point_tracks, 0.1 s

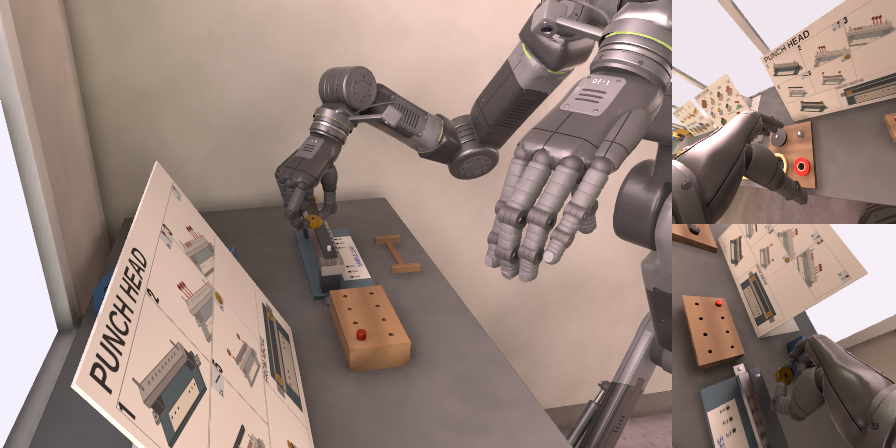R -37 3 882, 1 92 40, -65 31 -69, 13, tips 18 27 107, 17 65 108, 7 45 63, -10 43 56, -22 42 51. L 180 11 482, 2 92 40, 82 -24 52, 96, tips 15 12 123, 21 -106 124, 4 -106 125, -13 -107 122, -28 -104 102. Base. Camera 462, -1 -92 -40
0: (309.4, 150.4, 0.834)
1: (318.4, 221.6, 0.893)
2: (304.2, 228.1, 0.870)
3: (0.018, 0.027, 0.107)
4: (0.017, 0.065, 0.108)
5: (0.007, 0.045, 0.063)
6: (-0.010, 0.043, 0.056)
7: (-0.022, 0.042, 0.051)
10: (565.9, 94.6, 0.434)
11: (585.3, 220.3, 0.512)
12: (500.5, 254.9, 0.451)
13: (0.015, 0.012, 0.123)
14: (0.021, -0.106, 0.124)
15: (0.004, -0.106, 0.125)
16: (-0.013, -0.107, 0.122)
17: (-0.028, -0.104, 0.102)
base: (0.000, 0.000, 0.000)

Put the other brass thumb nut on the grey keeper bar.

0: (323.8, 162.5, 0.828)
1: (329.6, 234.8, 0.882)
2: (321.8, 239.3, 0.868)
3: (0.017, 0.034, 0.104)
4: (0.019, 0.055, 0.103)
7: (-0.021, 0.041, 0.052)
10: (565.3, 95.1, 0.435)
11: (584.9, 220.6, 0.512)
12: (500.0, 255.3, 0.452)
